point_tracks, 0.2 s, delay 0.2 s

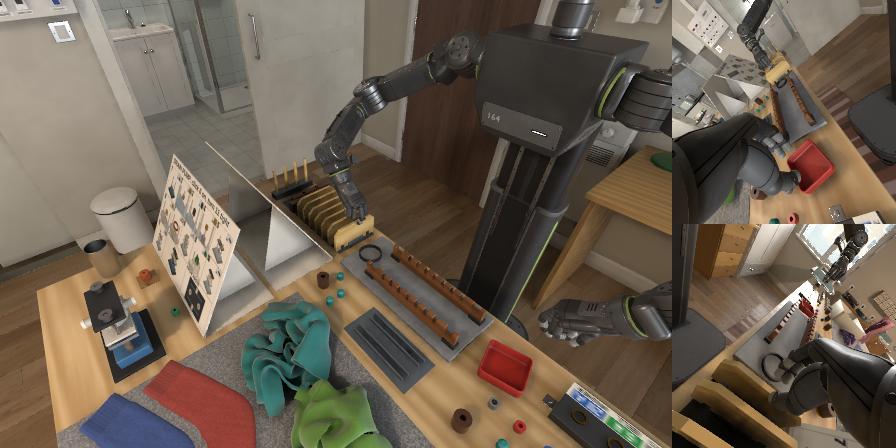R 57 -19 1013, 2 77 64, 61 50 -62, 17, tips 12 25 104, 20 54 106, 5 54 105, -8 34 55, -18 33 50. L 413 203 634, 2 77 64, 76 41 -51, 24, tips 13 -21 104, 20 -58 106, 5 -57 105, -8 -34 55, -18 -32 50. Base. Camera 734, -2 -76 -65
0: (355.4, 181.8, 0.936)
1: (350.6, 213.4, 1.024)
2: (358.8, 219.7, 1.001)
3: (0.012, 0.025, 0.104)
4: (0.020, 0.054, 0.106)
5: (0.005, 0.054, 0.105)
6: (-0.008, 0.034, 0.055)
7: (-0.018, 0.033, 0.050)
10: (591.2, 292.1, 0.557)
11: (574.8, 341.4, 0.623)
12: (548.4, 327.6, 0.645)
13: (0.013, -0.021, 0.104)
14: (0.020, -0.058, 0.106)
15: (0.005, -0.057, 0.105)
16: (-0.008, -0.034, 0.055)
17: (-0.018, -0.032, 0.050)
base: (0.000, 0.000, 0.000)

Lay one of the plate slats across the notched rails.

0: (354.8, 187.6, 0.951)
1: (350.0, 218.2, 1.040)
2: (358.2, 224.4, 1.017)
3: (0.012, 0.024, 0.104)
4: (0.020, 0.055, 0.106)
5: (0.005, 0.055, 0.105)
7: (-0.017, 0.033, 0.050)
10: (591.0, 292.0, 0.557)
11: (574.7, 341.3, 0.623)
12: (548.1, 327.4, 0.645)
17: (-0.017, -0.032, 0.050)
